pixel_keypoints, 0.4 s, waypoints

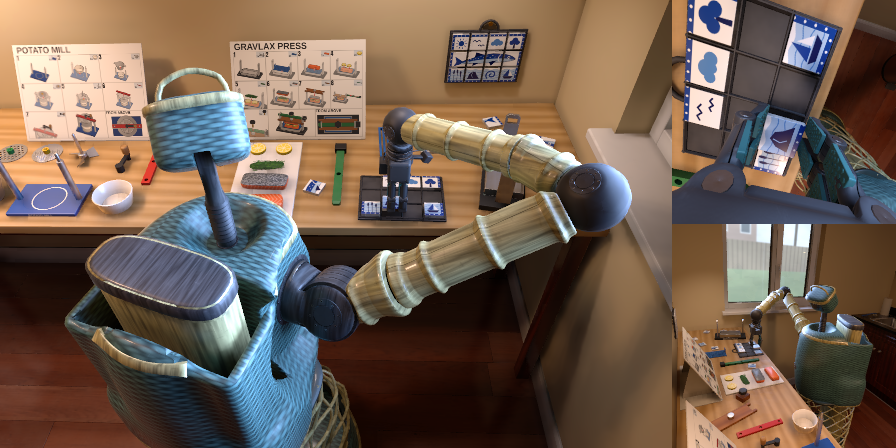R 162 -68 1388, 4 70 71, -7 71 -70, 49. Base. Camera 997, -4 -70 -71

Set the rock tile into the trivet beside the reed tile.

R561416510559457507559479512 B500500500
